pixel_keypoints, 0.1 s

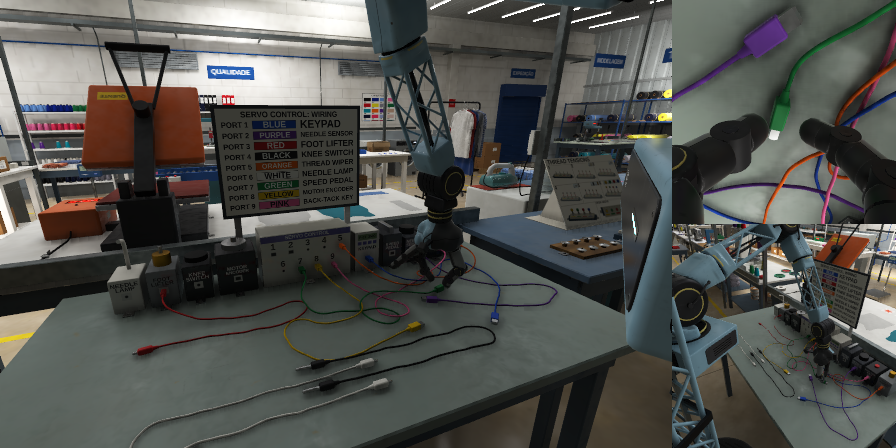R 281 145 889, 11 90 41, -73 -21 66, 23, tips 0 -24 176, 30 125 157, 0 22 178, -30 124 157. Camera 451, -1 -95 -30

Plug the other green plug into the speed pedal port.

R602519500607580501595575496t500504500i500500500m500497500r500501499
